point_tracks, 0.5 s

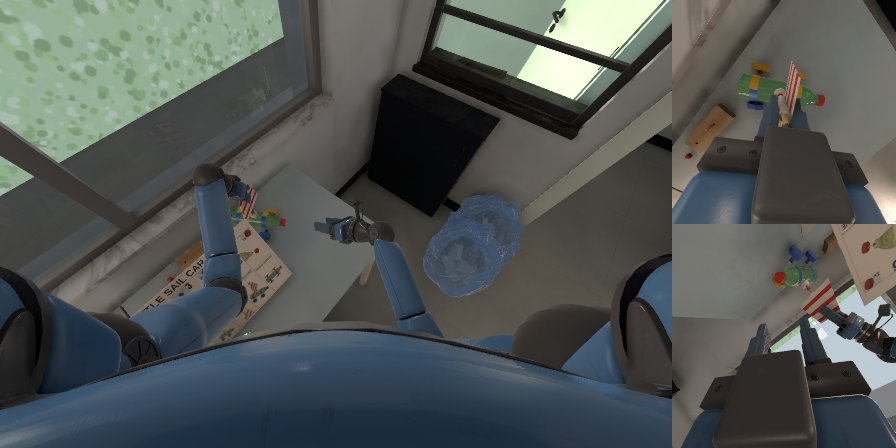R -41 0 831, -73 -13 67, -68 28 -68, 44. L -322 -91 879, 6 15 99, 99 11 -7, 17. Base. Camera 941, 0 -48 -88
0: (350.6, 228.3, 0.750)
1: (329.3, 220.5, 0.852)
2: (315.7, 225.9, 0.809)
10: (226.6, 187.3, 0.761)
11: (248.3, 197.7, 0.878)
12: (238.1, 196.6, 0.881)
base: (0.000, 0.000, 0.000)

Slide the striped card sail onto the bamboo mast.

0: (350.6, 228.4, 0.750)
1: (329.3, 220.5, 0.852)
2: (315.7, 225.9, 0.809)
10: (228.3, 189.9, 0.773)
11: (252.6, 200.1, 0.889)
12: (236.2, 198.3, 0.893)
